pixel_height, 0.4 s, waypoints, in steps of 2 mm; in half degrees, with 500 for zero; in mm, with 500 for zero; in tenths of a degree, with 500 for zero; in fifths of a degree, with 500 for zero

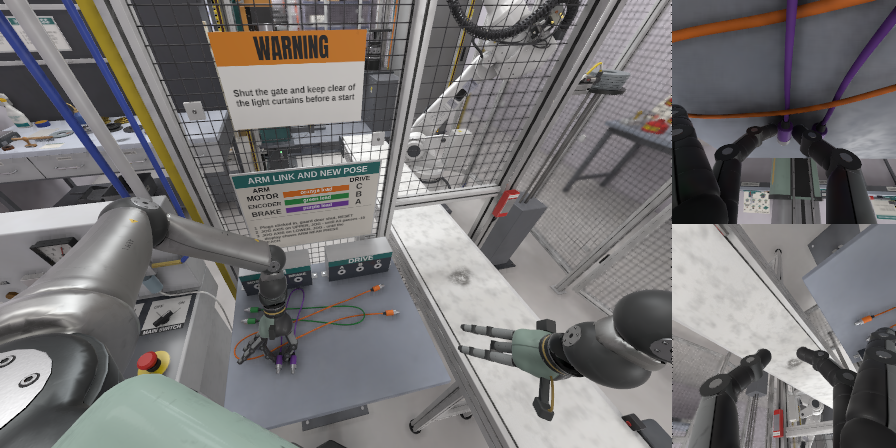R 376 555 194, 12 94 32, -93 0 36, 29, tips 0 -24 145, 23 98 133, 0 22 147, -23 98 133. L -168 761 263, 2 88 -47, 100 0 3, 15, tips 0 18 145, 23 -103 129, 0 -15 147, -23 -103 129. Base. Head 21 42. Camera 1640, 0 67 74, 100 0 0

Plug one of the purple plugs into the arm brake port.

R511354542500500500499t500500500i500505495m500500500r500505495 L277355441500500501485t500472485i500508506m500540475r500508506 B500500500 E499500
